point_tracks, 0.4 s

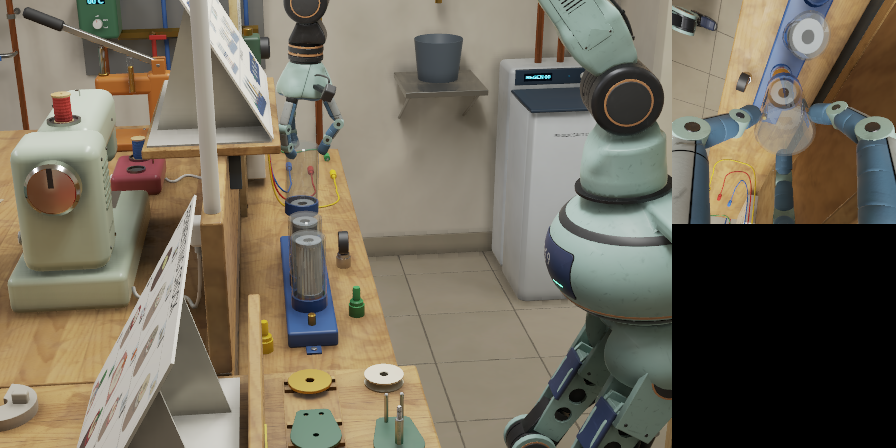R -57 -135 1754, -4 93 36, -100 -5 3, 52, tips 0 -33 146, 30 17 146, -30 17 146. Base. Camera 747, -2 -93 -37
0: (304.0, 76.8, 1.710)
1: (323.1, 146.0, 1.753)
2: (281.4, 144.1, 1.755)
3: (0.000, -0.033, 0.146)
4: (0.030, 0.017, 0.146)
5: (-0.030, 0.017, 0.146)
base: (0.000, 0.000, 0.000)

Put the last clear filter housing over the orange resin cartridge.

0: (305.2, 108.6, 1.731)
1: (319.9, 176.2, 1.773)
2: (287.0, 174.6, 1.775)
3: (0.000, -0.015, 0.139)
4: (0.005, 0.006, 0.135)
5: (-0.006, 0.004, 0.135)
